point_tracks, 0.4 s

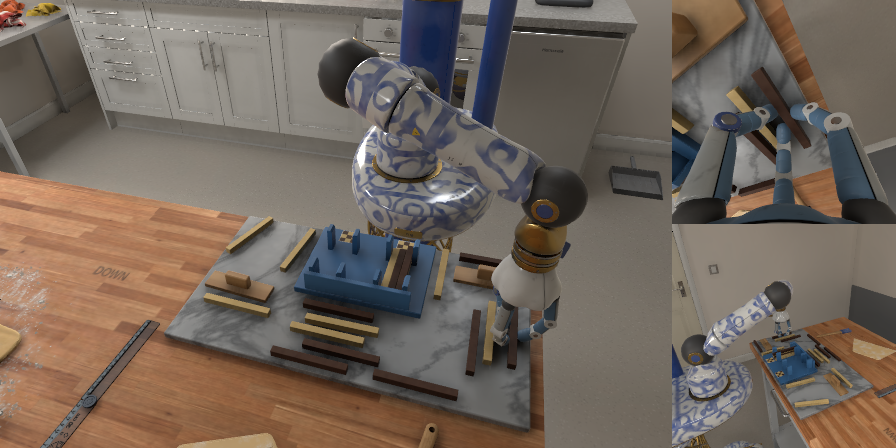R 269 163 739, 2 78 62, 21 61 -77, 18, tips 0 -17 147, 15 9 147, -15 8 147. Base. Camera 625, -3 -78 -63
0: (527.8, 273.4, 0.664)
1: (504.2, 319.9, 0.754)
2: (516.4, 339.1, 0.724)
3: (0.000, -0.017, 0.147)
4: (0.015, 0.009, 0.147)
5: (-0.015, 0.008, 0.147)
base: (0.000, 0.000, 0.000)

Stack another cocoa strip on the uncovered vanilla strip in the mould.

0: (529.8, 264.6, 0.654)
1: (506.3, 313.8, 0.742)
2: (517.4, 331.0, 0.716)
3: (0.000, -0.017, 0.146)
4: (0.012, 0.007, 0.145)
5: (-0.012, 0.007, 0.145)
